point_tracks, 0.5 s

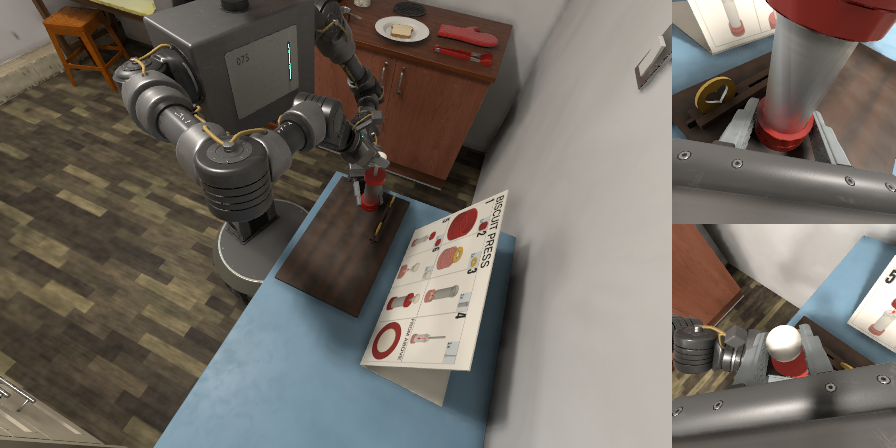R 116 -175 861, 65 15 75, 41 75 -51, 36. L 104 -71 1003, 11 97 -20, -99 8 -12, 56. Base. Camera 790, 5 -59 -81
0: (351.3, 141.1, 0.771)
1: (374.0, 149.9, 0.875)
2: (384.3, 163.6, 0.847)
10: (364.0, 163.3, 1.026)
11: (356.6, 200.9, 0.998)
12: (380.8, 199.1, 1.007)
base: (0.000, 0.000, 0.000)

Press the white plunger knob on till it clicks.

0: (350.2, 145.4, 0.782)
1: (376.0, 157.8, 0.877)
2: (379.6, 162.7, 0.867)
10: (363.9, 163.4, 1.026)
11: (358.1, 200.8, 0.999)
12: (379.2, 199.3, 1.007)
